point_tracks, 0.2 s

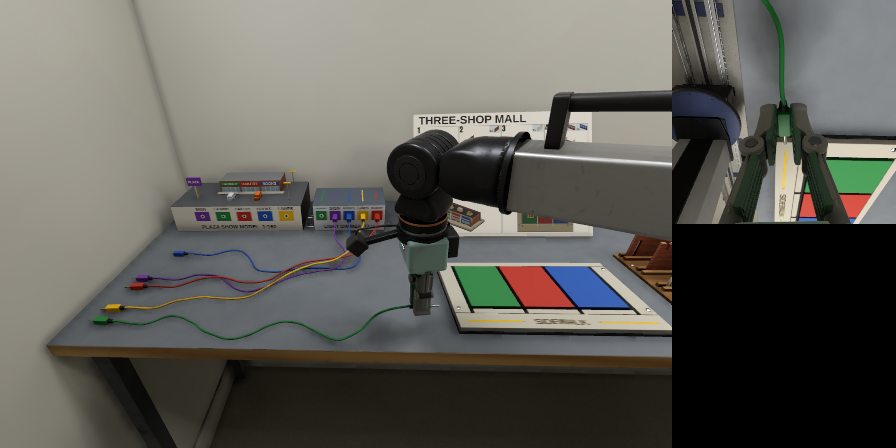R 133 122 499, 11 86 50, -3 -50 87, 11. Base. Camera 421, -3 -87 -49
0: (421.0, 236.6, 0.440)
1: (421.6, 307.4, 0.486)
2: (416.5, 293.6, 0.513)
base: (0.000, 0.000, 0.000)

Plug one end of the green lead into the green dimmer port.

0: (401.8, 212.4, 0.459)
1: (404.3, 279.5, 0.512)
2: (399.1, 272.1, 0.529)
